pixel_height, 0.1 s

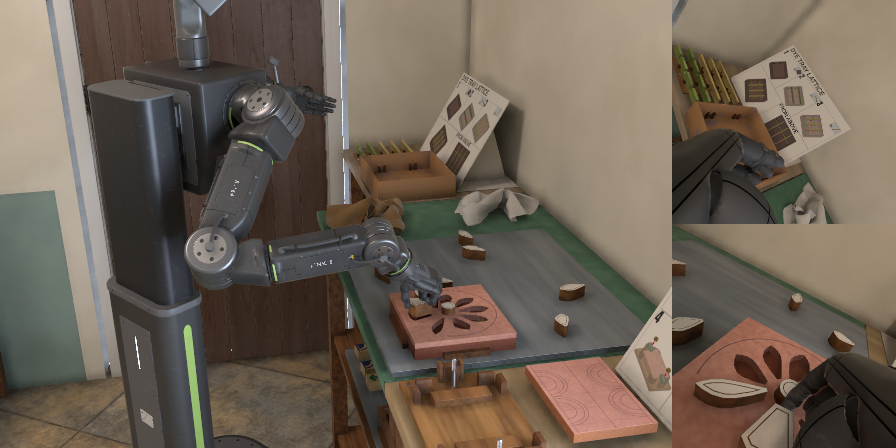R 143 733 1393, -5 95 30, 99 0 16, 24, tips 13 15 105, 13 65 105, 5 38 53, -9 36 47, -18 35 43. L -41 488 2069, 90 15 -40, -34 -33 -88, 81, tips 13 10 103, 18 -89 104, 3 -89 105, -11 -90 102, -24 -88 86. Base. Camera 811, -1 38 93, 100 3 0

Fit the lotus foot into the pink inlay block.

R419303073500500500485t501512498i501490499r500500500l500500500 L325099323 B500500500
